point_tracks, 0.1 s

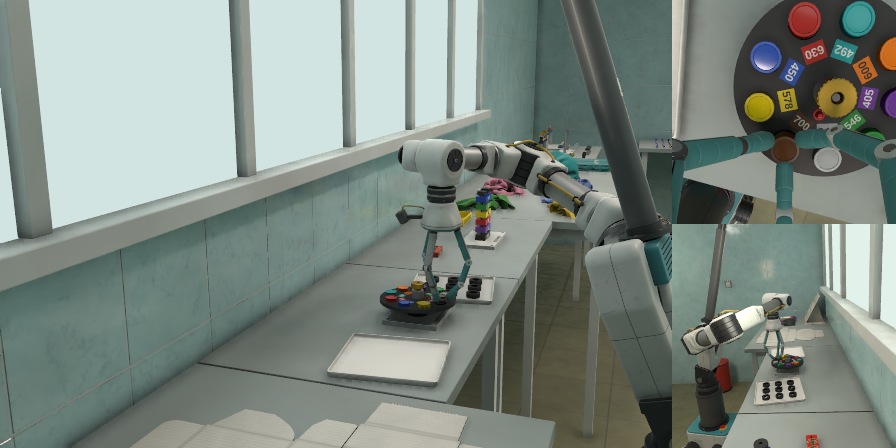R 222 150 1534, 2 98 21, 57 -19 80, 20, tips 0 -16 199, 15 9 199, -14 8 199. Base. Camera 1361, -2 -98 -21
0: (440.0, 238.8, 1.509)
1: (435.2, 296.2, 1.518)
2: (443.8, 291.2, 1.550)
3: (0.000, -0.016, 0.199)
4: (0.015, 0.009, 0.199)
5: (-0.014, 0.008, 0.199)
base: (0.000, 0.000, 0.000)

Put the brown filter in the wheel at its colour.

0: (439.9, 241.6, 1.510)
1: (436.8, 297.9, 1.526)
2: (442.1, 294.8, 1.545)
3: (0.000, -0.008, 0.197)
4: (0.004, 0.002, 0.195)
5: (-0.003, 0.001, 0.195)
